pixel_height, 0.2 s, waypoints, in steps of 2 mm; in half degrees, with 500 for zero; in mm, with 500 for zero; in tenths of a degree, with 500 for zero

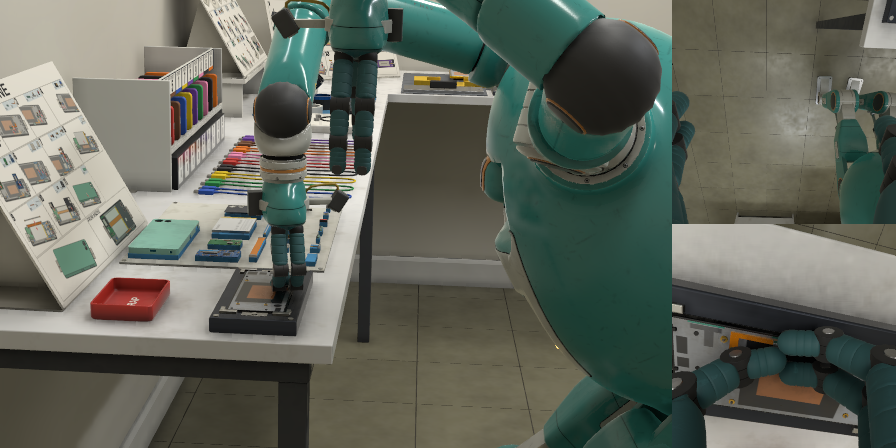R -58 466 1390, 2 100 -1, 19 -1 -98, 0, tips 0 -7 129, 12 5 130, -12 4 130. L 24 213 1088, 0 100 0, 9 0 100, 126, tips 0 75 145, 12 -74 147, -12 -74 147. Base. Camera 1251, 1 26 96, 100 -2 0

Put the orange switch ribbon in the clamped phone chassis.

R284290391500499501501t500500499i500500500m500500500 L355142519 B499500500
